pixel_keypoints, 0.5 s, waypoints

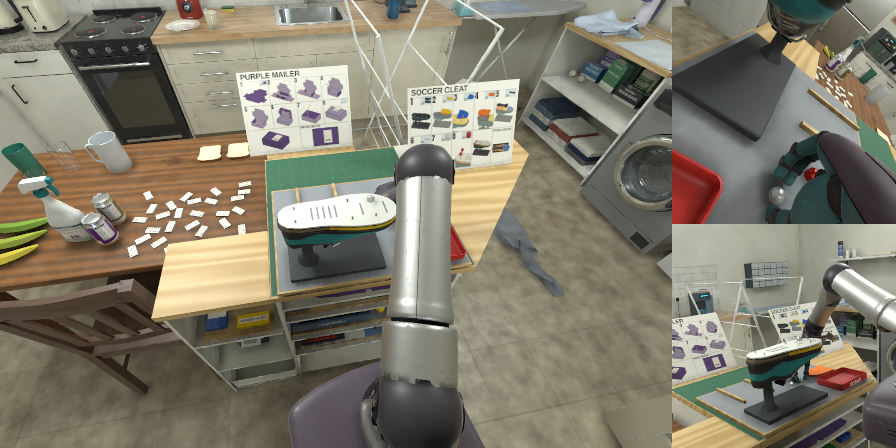R 156 -21 975, -1 65 76, -99 8 -8, 28, tips 14 25 124, 23 68 125, 6 68 126, -10 41 65, -21 39 59. Base. Camera 754, 0 -65 -76

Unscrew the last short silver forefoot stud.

R558374313559434324545427340t500500500i500500500m500500500r500500500l500500501 B500500500
